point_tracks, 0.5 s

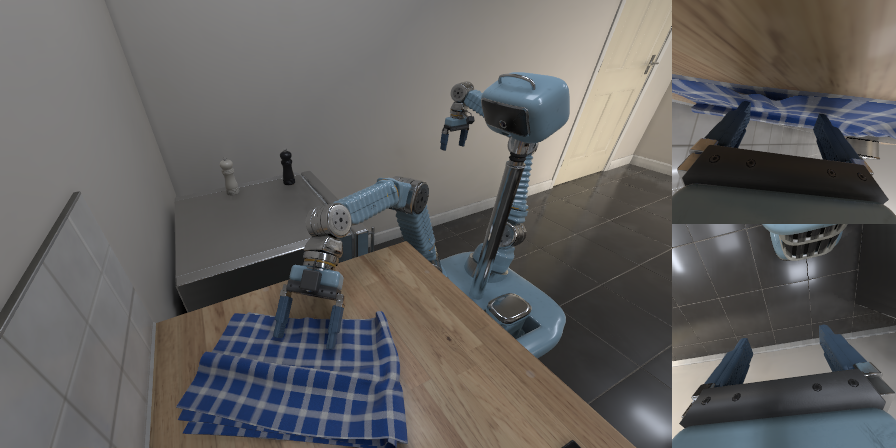R 522 -352 1359, 4 84 55, -91 25 -33, 94. L -57 204 554, -19 94 -30, 96 12 -24, 90. Camera 1405, -4 -83 -55
0: (456.7, 116.7, 1.293)
1: (461.6, 142.2, 1.378)
2: (441.6, 146.5, 1.340)
10: (317.3, 270.5, 0.590)
11: (332.9, 341.5, 0.541)
12: (276.3, 329.2, 0.567)

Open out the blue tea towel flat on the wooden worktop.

0: (456.7, 116.7, 1.292)
1: (461.7, 142.1, 1.377)
2: (441.6, 146.5, 1.340)
10: (312.1, 263.4, 0.577)
11: (328.7, 335.1, 0.526)
12: (270.3, 324.0, 0.551)
